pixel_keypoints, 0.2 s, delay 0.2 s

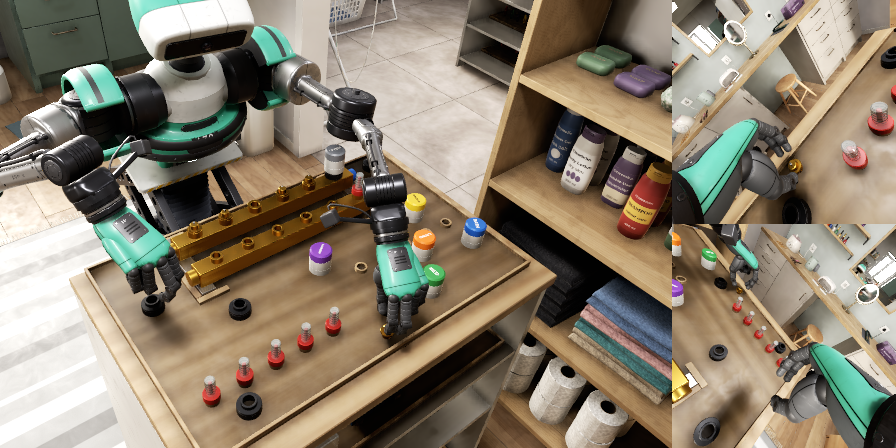R -275 92 907, -7 75 66, 84 40 -37, 28, tips 15 25 124, 24 68 125, 6 68 126, -10 40 66, -21 39 59. L 90 162 1023, -4 79 61, -31 -59 75, 31, tips 15 -24 124, 24 -70 125, 7 -70 125, -10 -40 66, -21 -40 59. Base. Camera 1707, 6 -75 -66

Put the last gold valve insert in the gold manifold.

R309501500311579499331597501t500500500i500500500m500500500r500500500l500500500 L558568509546635502555656514t500492500i500508500m500507500r500500501l500501500 B500500500
